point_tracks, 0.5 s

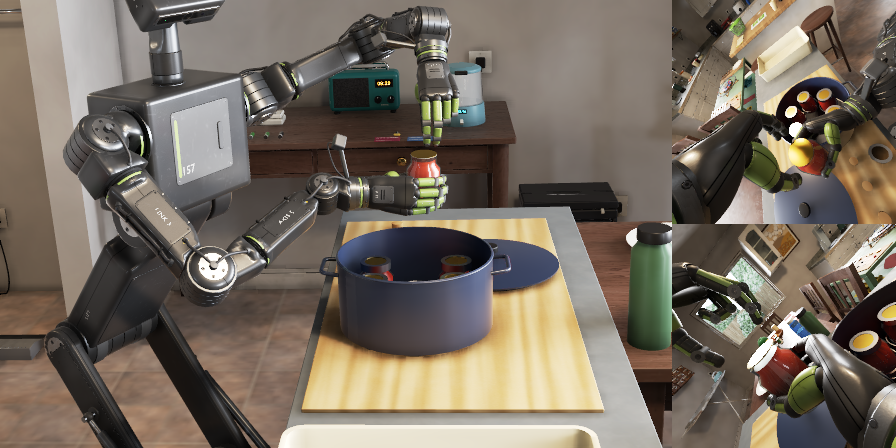R 184 -89 2059, 70 -19 69, 72 19 -67, 52, tips 15 12 124, 20 79 125, 4 79 125, -13 81 121, -28 83 109. L 181 -177 2021, 2 93 36, -7 -36 93, 62, tips 15 -8 125, 24 -85 125, 6 -85 126, -10 -40 66, -21 -39 59. Base. Camera 1634, -5 -94 -33
0: (387.5, 188.2, 1.976)
1: (413.4, 175.4, 2.084)
2: (441.6, 181.3, 2.035)
3: (0.015, 0.012, 0.124)
4: (0.020, 0.079, 0.125)
5: (0.004, 0.079, 0.125)
6: (-0.013, 0.081, 0.121)
7: (-0.028, 0.083, 0.109)
10: (427.9, 72.0, 1.978)
11: (424.2, 126.7, 2.060)
12: (430.7, 138.4, 1.983)
13: (0.015, -0.008, 0.125)
14: (0.024, -0.085, 0.125)
15: (0.006, -0.085, 0.126)
16: (-0.010, -0.040, 0.066)
17: (-0.021, -0.039, 0.059)
base: (0.000, 0.000, 0.000)

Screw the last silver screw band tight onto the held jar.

0: (339.4, 195.8, 1.905)
1: (371.7, 183.0, 2.007)
2: (394.0, 188.1, 1.969)
3: (0.017, 0.048, 0.116)
4: (0.021, 0.060, 0.122)
5: (0.005, 0.069, 0.123)
6: (-0.012, 0.075, 0.120)
7: (-0.027, 0.080, 0.109)
10: (424.7, 75.5, 1.980)
11: (421.5, 129.6, 2.063)
12: (427.8, 142.1, 1.984)
13: (0.015, -0.006, 0.125)
14: (0.024, -0.087, 0.125)
15: (0.006, -0.087, 0.126)
16: (-0.010, -0.040, 0.065)
